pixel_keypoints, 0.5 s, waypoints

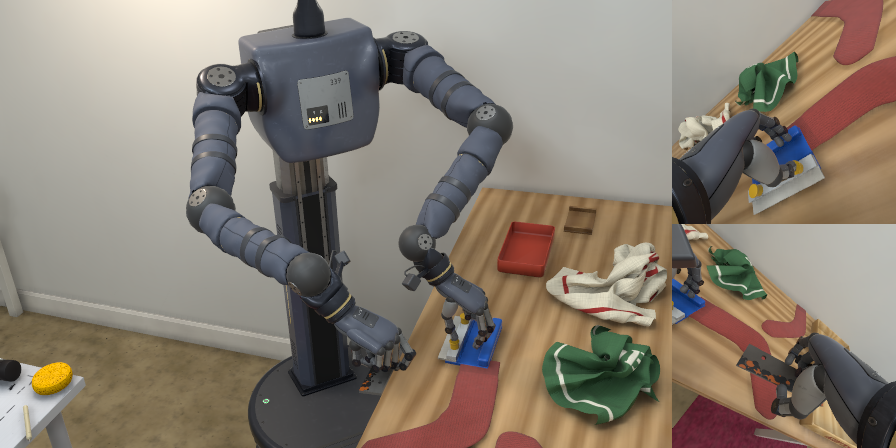R 84 254 1359, 14 88 45, 92 5 -38, 20, tips 15 22 107, 17 70 109, 6 45 63, -10 43 56, -22 42 51. L 262 230 1577, 6 88 47, -92 -13 36, 31, tips 13 -24 124, 24 -70 126, 6 -70 126, -10 -41 66, -21 -40 59. Camera 1025, -7 -88 -48

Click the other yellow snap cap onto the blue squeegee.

R541634500542718498555721502t501503498i501493498m500500500r500500500l500500500 L629605507615676508642682506t503500501i500501499m500500500r500501500l501500501
